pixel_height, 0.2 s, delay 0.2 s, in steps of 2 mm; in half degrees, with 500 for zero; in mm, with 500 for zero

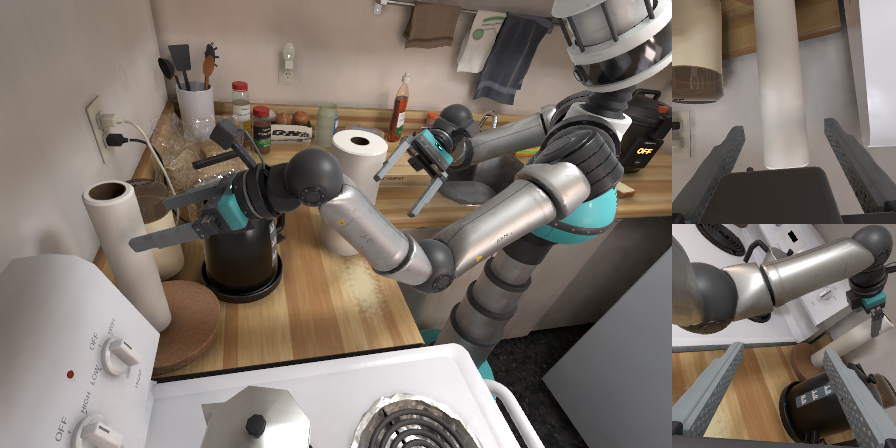R 150 320 513, -56 35 -75, -77 -57 31, 80. L -206 311 364, -90 44 5, -6 0 -100, 80. Camera 1490, 7 62 78, 99 -12 0

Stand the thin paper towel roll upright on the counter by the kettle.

R396192585 L126234575500507500500
